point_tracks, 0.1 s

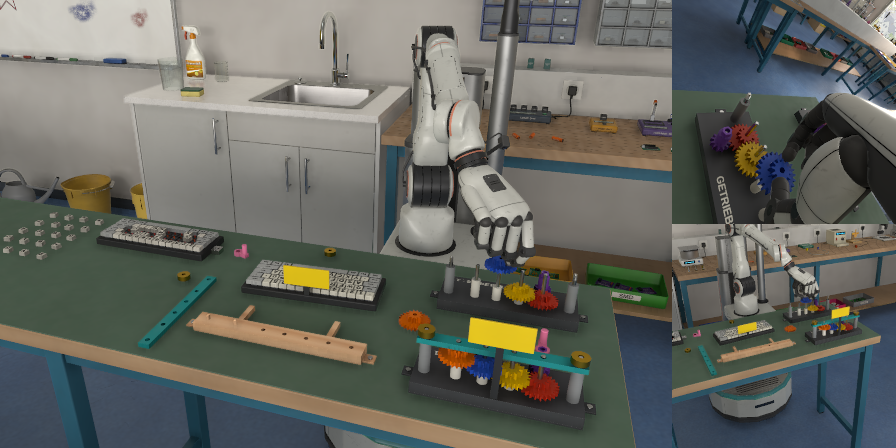R 325 76 1167, 3 92 39, 44 34 -83, 13, tips 24 41 155, 25 88 157, 9 62 94, -14 60 83, -31 58 75. Base. Camera 1513, 0 -91 -41
0: (504.4, 204.7, 1.120)
1: (494.0, 258.0, 1.180)
2: (505.2, 264.6, 1.153)
3: (0.024, 0.041, 0.155)
4: (0.025, 0.088, 0.157)
5: (0.009, 0.062, 0.094)
6: (-0.014, 0.060, 0.083)
7: (-0.031, 0.058, 0.075)
base: (0.000, 0.000, 0.000)

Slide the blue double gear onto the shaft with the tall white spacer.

0: (503.9, 207.0, 1.121)
1: (495.7, 261.4, 1.177)
2: (502.5, 265.4, 1.160)
3: (0.024, 0.045, 0.153)
4: (0.026, 0.084, 0.155)
